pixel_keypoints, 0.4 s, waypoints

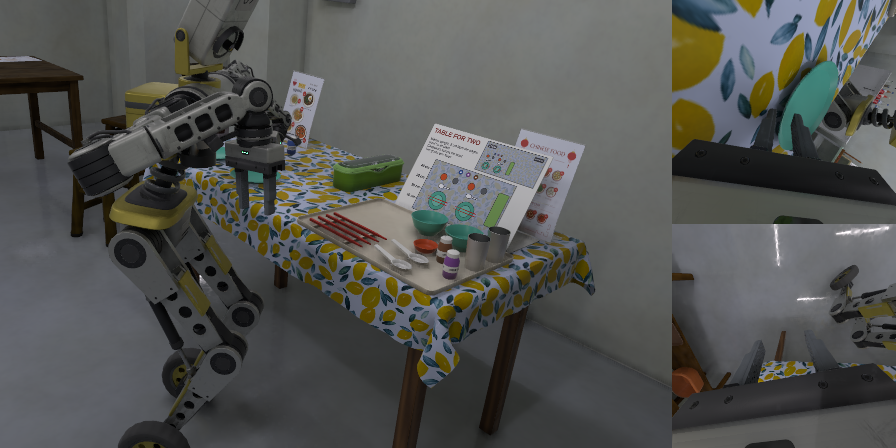R -153 -36 1099, -1 94 33, -81 -20 55, 56. L -254 -210 2074, -23 89 -39, -10 -42 -90, 22. Base. Camera 646, 9 -92 -38

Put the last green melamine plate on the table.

R418379500435476500406465500 L439368499428403498432414503 B500500500
